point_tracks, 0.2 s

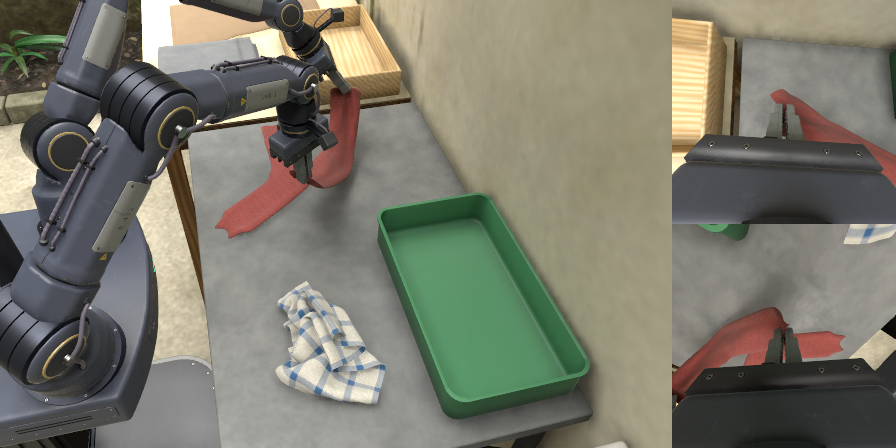R -62 -96 1133, 5 65 76, -70 57 -44, 4. L 18 -318 1334, 57 52 63, 17 68 -72, 5. Base. Camera 1714, 0 -69 -73
0: (297.5, 126.8, 1.041)
1: (307.7, 170.8, 1.138)
2: (298.9, 177.3, 1.128)
10: (311.7, 48.3, 1.259)
11: (343.7, 88.1, 1.325)
12: (341.8, 82.7, 1.343)
base: (0.000, 0.000, 0.000)

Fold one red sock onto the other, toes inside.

0: (276.9, 134.8, 1.039)
1: (288.3, 178.8, 1.135)
2: (278.8, 185.7, 1.123)
10: (291.9, 55.1, 1.249)
11: (324.9, 94.6, 1.318)
12: (323.0, 88.6, 1.336)
